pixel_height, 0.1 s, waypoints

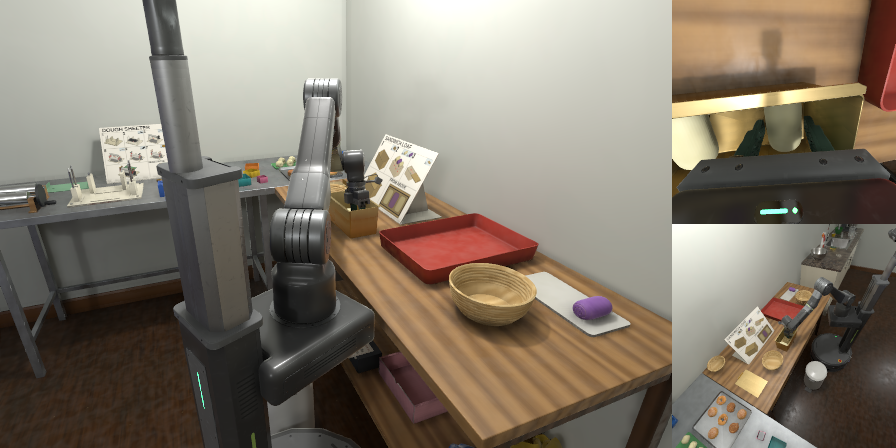R 76 575 1372, 7 98 -16, 39 -18 -90, 56. Base. Camera 615, -1 39 92, 100 1 0

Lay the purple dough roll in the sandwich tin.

R357212074500500500500
